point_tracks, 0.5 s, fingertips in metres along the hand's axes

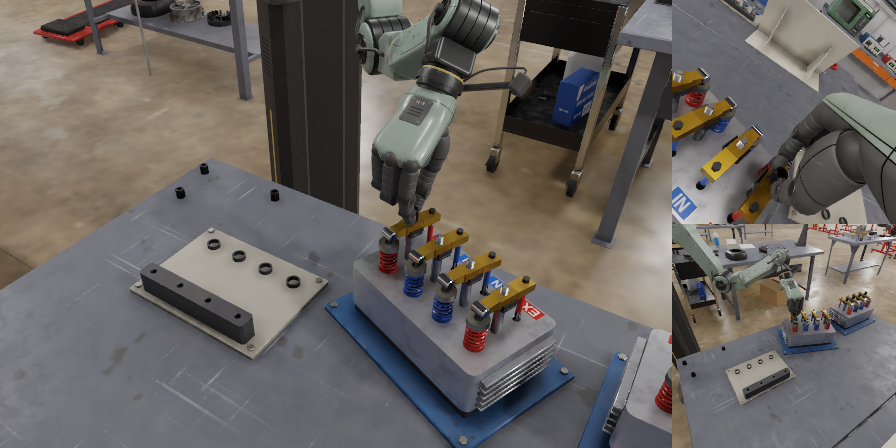R 109 -23 857, 0 81 58, -66 44 -61, 2, tips 14 40 149, 25 70 150, 8 54 85, -14 50 75. Base. Camera 703, -1 -79 -61
0: (418.3, 131.4, 0.787)
1: (415.8, 203.9, 0.864)
2: (406.8, 210.6, 0.850)
3 thumb: (0.014, 0.040, 0.149)
4 index: (0.025, 0.070, 0.150)
5 middle: (0.008, 0.054, 0.085)
6 ring: (-0.014, 0.050, 0.075)
base: (0.000, 0.000, 0.000)

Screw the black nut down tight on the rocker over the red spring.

0: (418.4, 131.0, 0.787)
1: (417.4, 202.5, 0.866)
2: (405.4, 211.3, 0.848)
3 thumb: (0.021, 0.034, 0.148)
4 index: (0.021, 0.075, 0.150)
6 ring: (-0.014, 0.050, 0.074)
